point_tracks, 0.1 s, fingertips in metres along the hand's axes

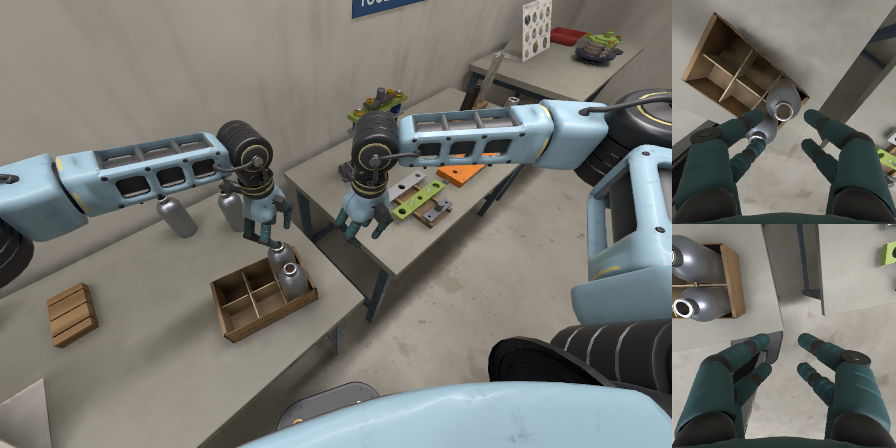R 55 18 532, -1 61 79, 87 -38 30, 28, tips 19 -22 131, 19 22 131, -19 23 131, -19 -22 131. L -142 16 563, 0 61 79, 36 -74 57, 41, tips 19 28 131, 19 -29 131, -19 -29 131, -19 28 131. Base. Camera 674, 0 -61 -79
0: (366.7, 191.6, 0.436)
1: (350.9, 235.9, 0.524)
2: (370.0, 226.9, 0.539)
3 thumb: (0.019, -0.022, 0.131)
4 index: (0.019, 0.022, 0.131)
5 middle: (-0.019, 0.023, 0.131)
6 ring: (-0.019, -0.022, 0.131)
10: (259.5, 192.7, 0.468)
11: (278.8, 220.4, 0.581)
12: (265.3, 240.7, 0.546)
13 thumb: (0.019, 0.028, 0.131)
14 index: (0.019, -0.029, 0.131)
15 middle: (-0.019, -0.029, 0.131)
16 ring: (-0.019, 0.028, 0.131)
base: (0.000, 0.000, 0.000)

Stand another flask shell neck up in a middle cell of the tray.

0: (367.9, 191.9, 0.436)
1: (351.9, 236.2, 0.523)
2: (371.0, 227.1, 0.538)
3 thumb: (0.019, -0.023, 0.131)
10: (260.4, 192.8, 0.468)
11: (279.5, 220.6, 0.580)
12: (266.1, 240.9, 0.545)
13 thumb: (0.018, 0.029, 0.131)
16 ring: (-0.019, 0.029, 0.131)
base: (0.005, 0.005, 0.000)
